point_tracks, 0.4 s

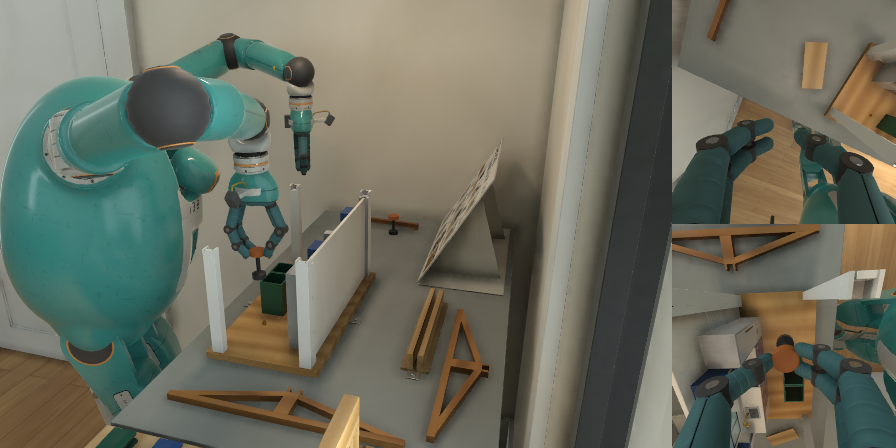R -140 44 1029, 3 93 36, -95 -8 29, 20, tips 0 -19 145, 12 19 146, -12 18 146. L -83 -147 1456, 2 94 35, 9 35 -93, 22, tips 0 20 146, 12 -19 146, -12 -19 146. Base. Camera 584, -1 -94 -35
0: (252.1, 183.9, 0.987)
1: (267.5, 248.7, 1.024)
2: (247.2, 246.6, 1.035)
3: (0.000, -0.019, 0.145)
4: (0.012, 0.019, 0.146)
5: (-0.012, 0.018, 0.146)
10: (300.4, 118.5, 1.414)
11: (302.6, 167.7, 1.436)
12: (302.0, 163.5, 1.475)
13: (0.000, 0.020, 0.146)
14: (0.012, -0.019, 0.146)
15: (-0.012, -0.019, 0.146)
base: (0.000, 0.000, 0.000)

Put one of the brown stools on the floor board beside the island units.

0: (256.6, 217.4, 1.050)
1: (267.5, 276.7, 1.090)
2: (255.3, 275.2, 1.097)
3: (0.000, -0.004, 0.139)
4: (0.012, 0.006, 0.141)
5: (-0.012, 0.007, 0.142)
10: (300.4, 118.4, 1.413)
11: (302.6, 167.6, 1.436)
12: (302.0, 163.4, 1.475)
